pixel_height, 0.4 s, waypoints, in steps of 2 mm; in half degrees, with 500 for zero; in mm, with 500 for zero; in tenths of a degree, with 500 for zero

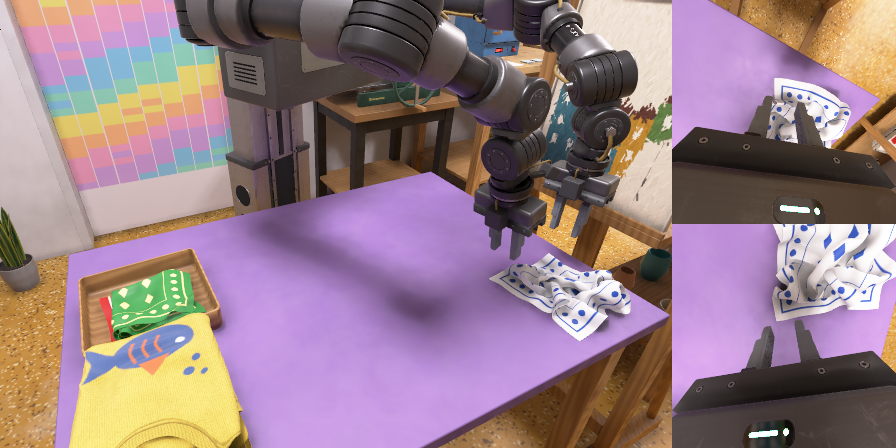R 315 445 646, 19 97 14, 60 0 -80, 30. L 457 441 714, 0 100 0, 64 0 -77, 32. Base. Camera 1335, 0 52 85, 100 0 0

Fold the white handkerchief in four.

R504275408500501501500 L555257408501485500500 B500500500
